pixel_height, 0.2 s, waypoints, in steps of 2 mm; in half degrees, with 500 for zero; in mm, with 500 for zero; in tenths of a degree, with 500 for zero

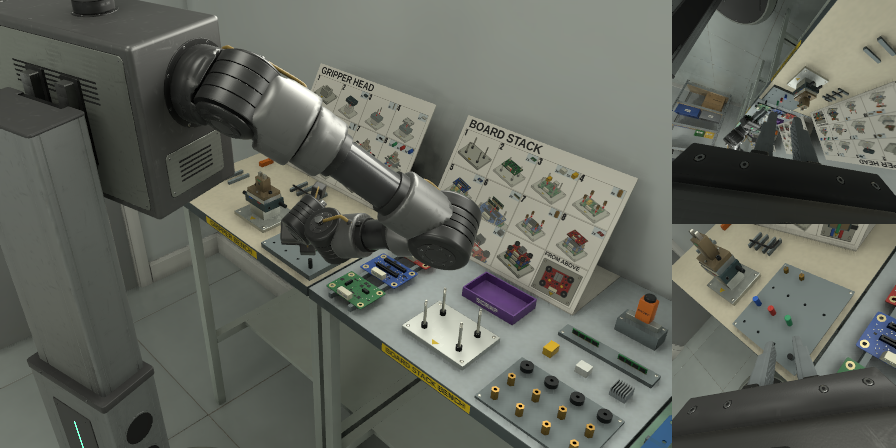R -71 831 1212, -3 72 70, 100 5 0, 24. L -426 667 1485, 62 70 -35, 49 0 87, 21. Base. Camera 1774, -1 54 84, 100 1 0

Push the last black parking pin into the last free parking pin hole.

R309246466501497495500 L162122553 B500500500
